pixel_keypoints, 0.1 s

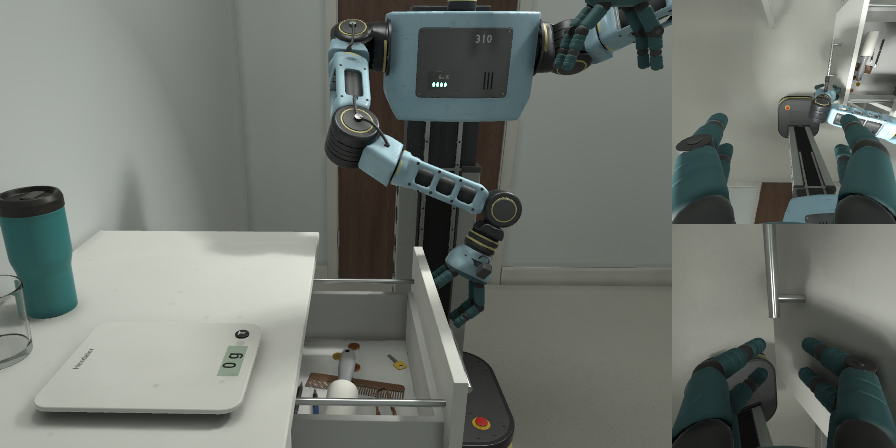R 207 167 994, -43 89 16, -90 -42 -9, 36, tips 19 -26 131, 19 26 131, -19 24 131, -19 -26 131. L 421 -253 807, 0 94 35, -100 -1 2, 112, tips 19 66 131, 19 -66 131, -19 -66 131, -19 66 131. Camera 592, 0 -94 -34

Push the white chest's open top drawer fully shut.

R603546502586636502563621503t500501500i500500500m500502500r500499500 L782136500725256500810256500
